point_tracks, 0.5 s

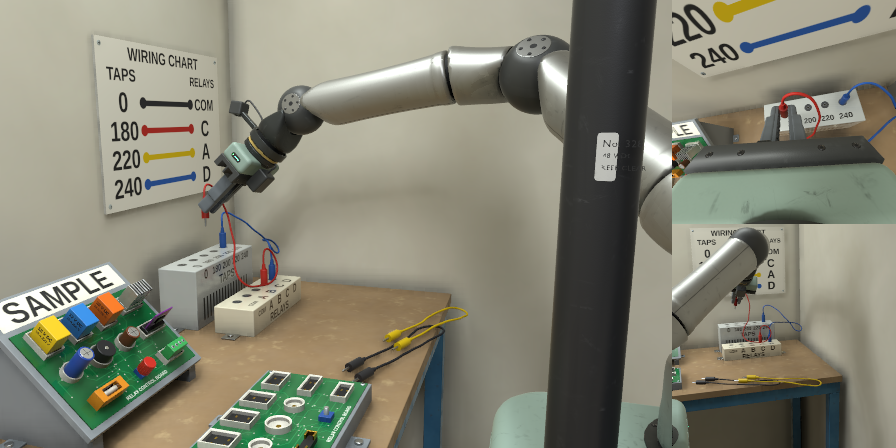R -212 -33 998, -71 66 25, 33 0 94, 11. Base. Camera 343, 0 -98 -18
0: (257.3, 154.2, 0.968)
1: (204.3, 203.3, 0.983)
2: (214.2, 203.8, 1.013)
base: (0.000, 0.000, 0.000)

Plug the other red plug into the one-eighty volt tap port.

0: (245.2, 189.2, 0.982)
1: (193.8, 234.0, 1.007)
2: (199.1, 231.8, 1.026)
